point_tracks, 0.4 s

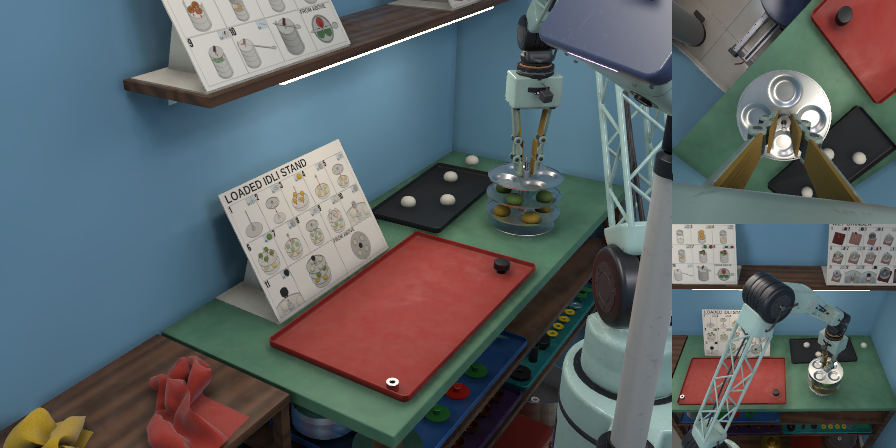R 490 -151 1967, 2 90 43, -100 4 -4, 25. Camera 1715, -2 -90 -43
0: (529.6, 119.4, 1.915)
1: (534.2, 163.9, 1.967)
2: (516.9, 164.6, 1.966)

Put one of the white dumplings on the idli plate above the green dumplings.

0: (529.6, 119.3, 1.915)
1: (539.6, 163.7, 1.968)
2: (511.5, 164.8, 1.965)
